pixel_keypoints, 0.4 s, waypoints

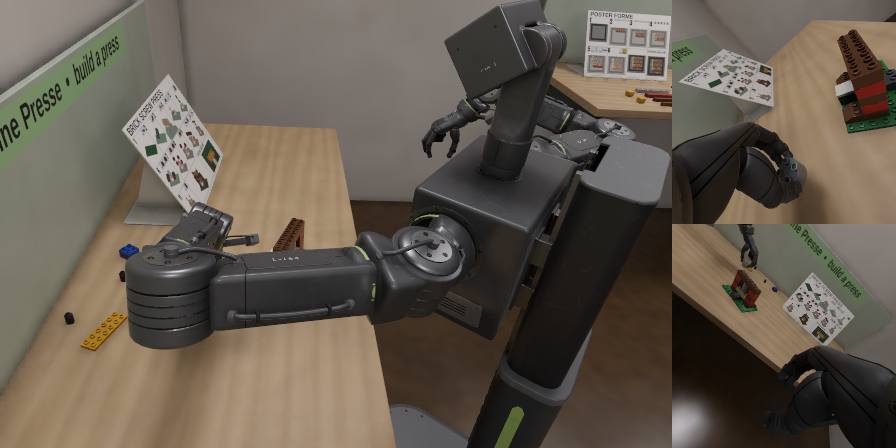R 276 -188 1273, -8 82 56, -100 -7 -4, 40, tips 13 13 105, 20 65 105, 5 65 105, -9 34 55, -18 33 50. L -253 97 979, -8 83 55, 35 54 -76, 25, tips 13 -20 104, 20 -57 105, 5 -57 105, -8 -33 50, -18 -34 45. Base. Camera 737, 8 -83 -56

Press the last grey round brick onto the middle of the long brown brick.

R611329500611395500592392500t500500500m500501501r500500500l501500499 L418445540422524546415513531t503477493i498511497m499511496r500499497l500499498 B500500500
